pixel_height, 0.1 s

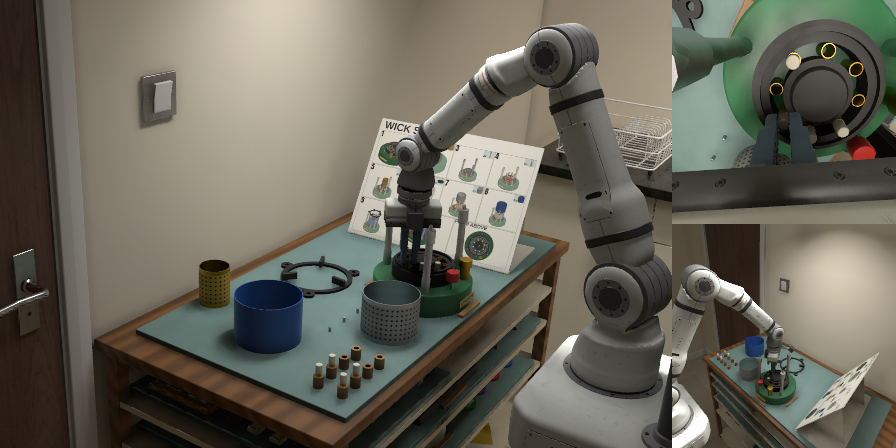R 184 703 1631, 0 100 1, 100 0 4, 11. Base. Camera 815, 2 36 93, 100 -5 0

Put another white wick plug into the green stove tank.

R408256111500500500510
